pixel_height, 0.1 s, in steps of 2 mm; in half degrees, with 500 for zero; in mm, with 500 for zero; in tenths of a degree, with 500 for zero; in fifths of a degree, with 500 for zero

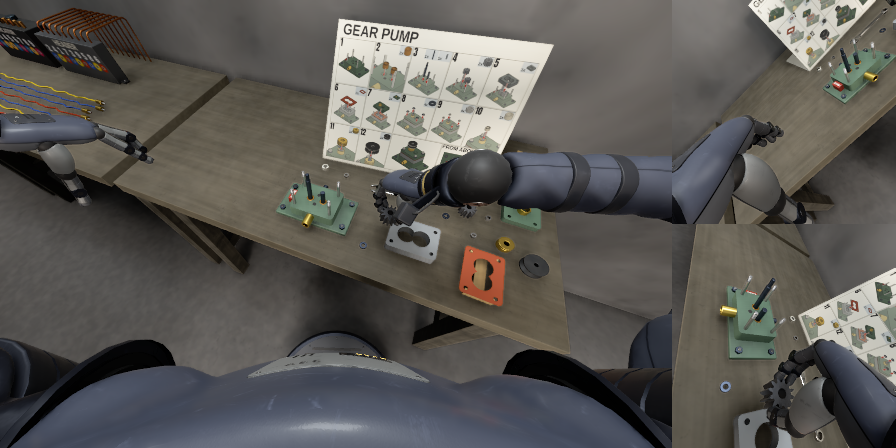R 118 428 294, 0 100 0, -54 0 84, 32, tips 15 22 124, 24 66 126, 6 70 125, -10 43 56, -22 41 51. L -391 312 290, 0 100 0, -52 0 -86, 96, tips 15 12 123, 21 -106 124, 4 -106 125, -13 -107 122, -28 -104 102. Base. Head 1 58. Camera 1405, 0 85 52, 100 0 0

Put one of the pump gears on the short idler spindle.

R367198494500518500485t500514497i499495499m501492497r500500500l500500500 L115176546500500500500 B500500500
